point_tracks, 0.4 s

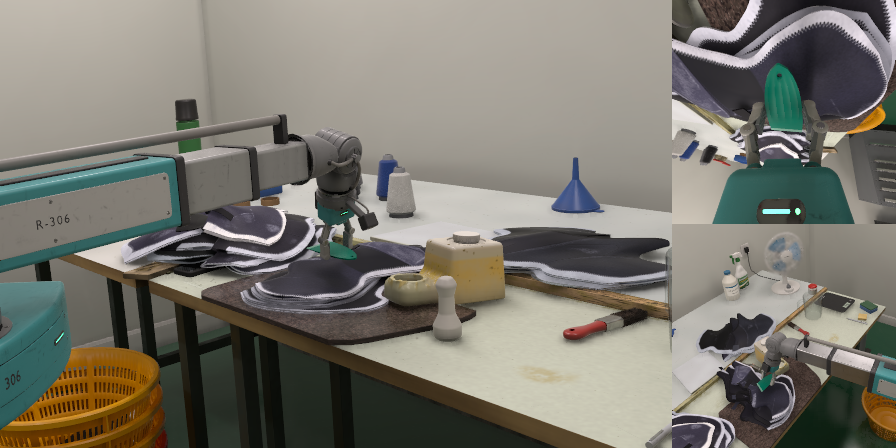R 1 44 1570, 0 86 51, -77 33 -55, 40. Camera 483, -6 -97 -22
0: (335.3, 189.0, 1.508)
1: (348.2, 242.0, 1.586)
2: (322.6, 253.4, 1.553)

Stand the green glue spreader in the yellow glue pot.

0: (341.1, 189.5, 1.484)
1: (374.6, 237.1, 1.552)
2: (359.8, 254.5, 1.522)
